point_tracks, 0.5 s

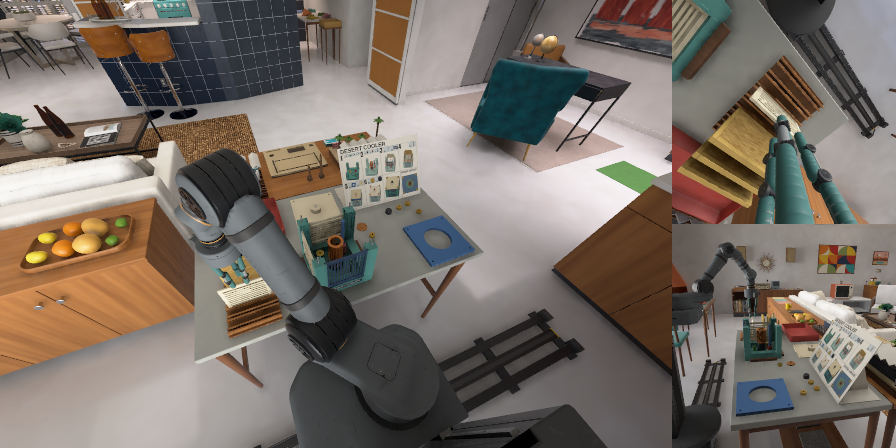R -304 172 762, 0 68 74, 36 69 -63, 32. Base. Camera 853, 0 -67 -74
0: (225.0, 256.0, 0.673)
1: (237.0, 271.2, 0.778)
2: (238.9, 285.0, 0.745)
base: (0.000, 0.000, 0.000)

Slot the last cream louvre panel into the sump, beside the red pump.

0: (226.5, 257.9, 0.680)
1: (238.0, 272.7, 0.785)
2: (239.9, 286.4, 0.753)
